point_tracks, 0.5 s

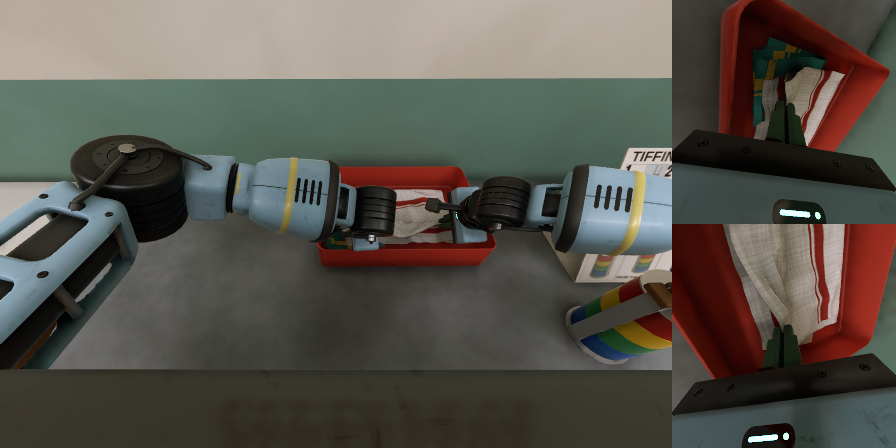R 265 -2 631, -4 15 99, -7 -99 15, 3. L 50 11 616, -4 14 99, -7 -99 14, 2. Base. Head 0 52. Camera 561, 0 -62 -79
0: (471.3, 212.8, 0.512)
1: (444.4, 226.8, 0.629)
2: (443.2, 217.6, 0.632)
10: (363.8, 220.0, 0.497)
11: (355.8, 223.1, 0.617)
12: (356.5, 232.3, 0.614)
base: (0.000, 0.000, 0.000)
head: (0.001, 0.906)

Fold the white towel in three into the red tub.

0: (469.5, 216.7, 0.517)
1: (443.8, 232.1, 0.633)
2: (442.2, 221.9, 0.638)
10: (363.5, 224.3, 0.503)
11: (355.6, 228.8, 0.622)
12: (356.3, 237.0, 0.619)
